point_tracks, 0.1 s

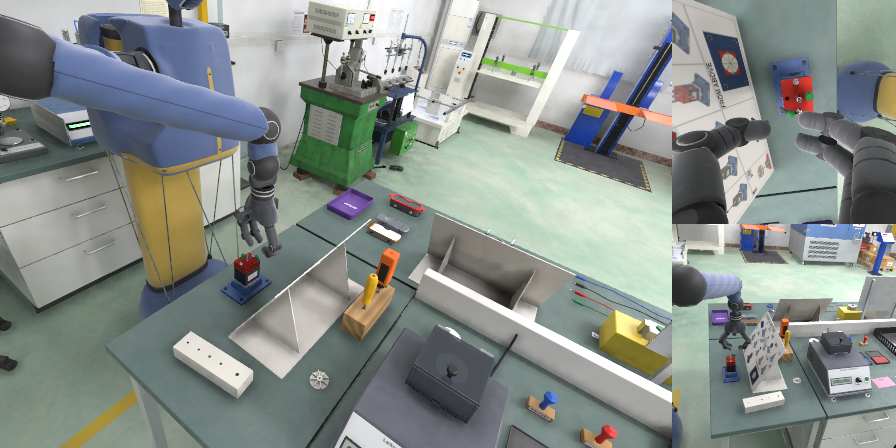R -221 68 1017, -16 81 57, -68 -51 53, 30, tips 0 -27 158, 15 26 161, -15 25 160. Base. Camera 826, 15 -81 -57
0: (260.5, 212.3, 0.949)
1: (263.8, 251.2, 1.004)
2: (254.1, 241.8, 1.031)
3: (0.000, -0.027, 0.158)
4: (0.015, 0.026, 0.161)
5: (-0.015, 0.025, 0.160)
base: (0.000, 0.000, 0.000)

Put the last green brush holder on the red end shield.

0: (260.7, 213.3, 0.951)
1: (261.8, 252.7, 1.002)
2: (256.6, 242.0, 1.037)
3: (0.000, -0.027, 0.159)
4: (0.015, 0.026, 0.160)
5: (-0.015, 0.026, 0.160)
